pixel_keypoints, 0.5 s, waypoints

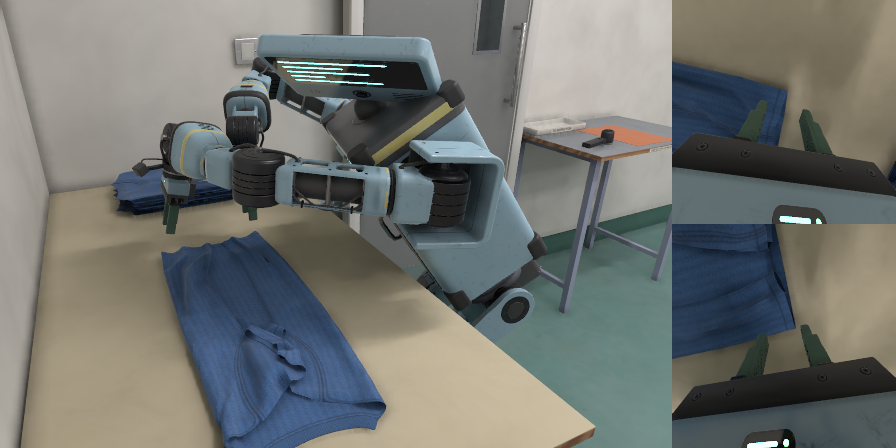R -219 -32 1260, 0 91 41, -44 -36 82, 46. L -399 1 1188, -24 93 30, -42 -37 83, 46. Base. Camera 572, 0 -91 -41

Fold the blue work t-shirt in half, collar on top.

R414449521421523516414511516 L344469515335533510338547509 B500500500
